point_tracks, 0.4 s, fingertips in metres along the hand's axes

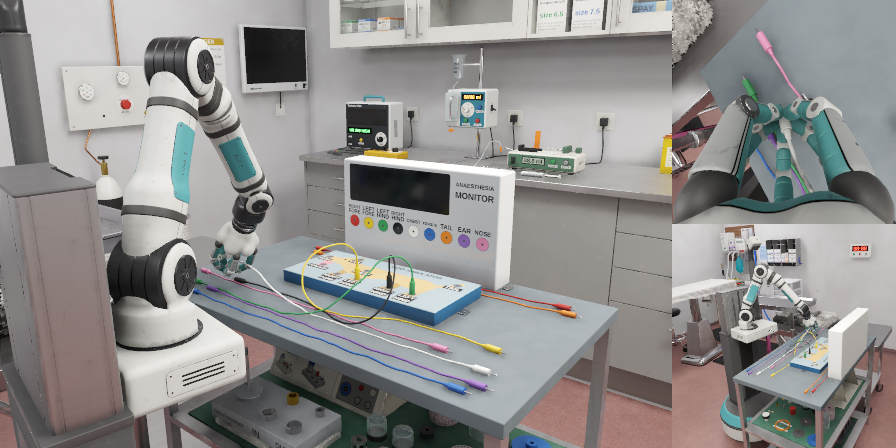R -279 111 1510, -37 71 60, 64 67 -39, 9, tips 0 -13 143, 11 -4 143, 8 10 142, -7 9 143, -11 -4 142. Base. Camera 537, -2 -97 -26
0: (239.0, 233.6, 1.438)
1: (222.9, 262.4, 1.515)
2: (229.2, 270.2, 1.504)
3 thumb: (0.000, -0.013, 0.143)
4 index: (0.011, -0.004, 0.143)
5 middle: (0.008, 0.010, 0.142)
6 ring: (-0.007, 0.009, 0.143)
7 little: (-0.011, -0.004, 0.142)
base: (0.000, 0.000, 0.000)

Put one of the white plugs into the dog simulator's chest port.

0: (254.5, 203.6, 1.406)
1: (242.5, 235.0, 1.489)
2: (247.8, 240.0, 1.482)
3 thumb: (0.000, -0.003, 0.137)
4 index: (-0.005, 0.001, 0.132)
5 middle: (-0.001, -0.001, 0.134)
6 ring: (0.002, -0.003, 0.133)
7 little: (0.004, 0.001, 0.133)
